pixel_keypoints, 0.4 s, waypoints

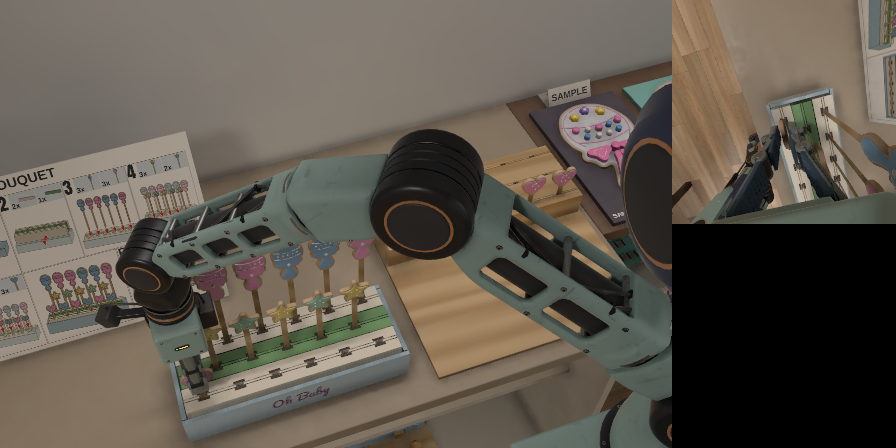R -200 216 1086, 4 64 77, -32 -72 62, 15. Base. Camera 1095, -3 -65 -76

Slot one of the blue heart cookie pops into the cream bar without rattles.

R341644485 B500500500
